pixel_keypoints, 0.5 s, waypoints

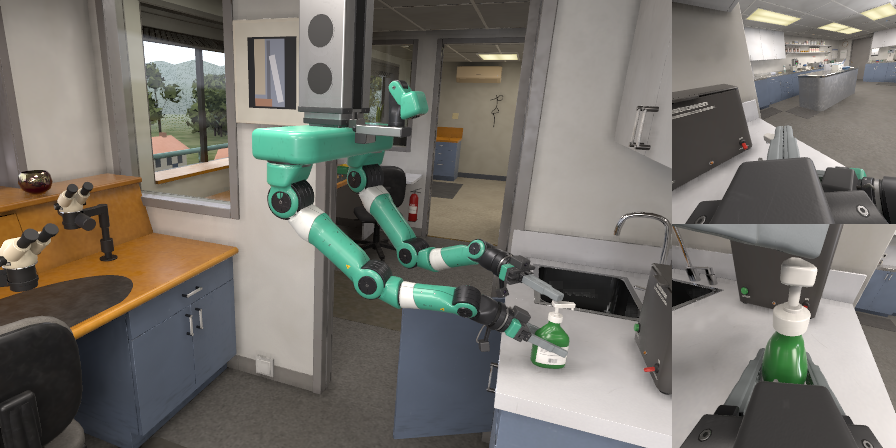R 531 293 1081, 90 44 2, -11 27 -96, 49. L 516 168 1052, 46 37 -81, -89 11 -45, 0. Base. Camera 1559, 3 -96 -28

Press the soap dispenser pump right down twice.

R674647501713671496722690505 L676587508712625507719621510 B500500500
